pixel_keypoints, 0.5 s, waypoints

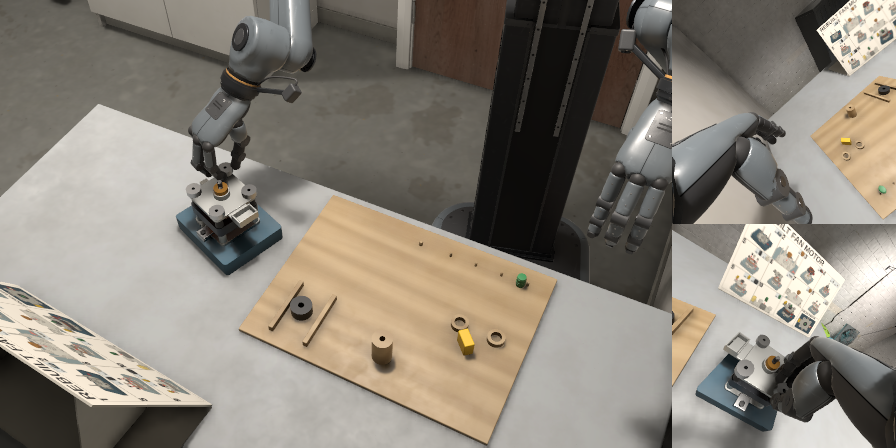R -185 -96 1278, 3 64 77, -79 49 -37, 15, tips 17 30 123, 25 61 124, 6 63 125, -14 43 57. L 357 -28 946, 3 64 77, 55 -65 52, 96, tips 17 13 122, 29 -106 123, 6 -107 125, -18 -107 121. Base. Camera 1038, -3 -64 -77

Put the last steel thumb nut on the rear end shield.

R377335500395413495382415505t500507498i500498499m500494498r500500500 L810360500799422500766510500 B500500500
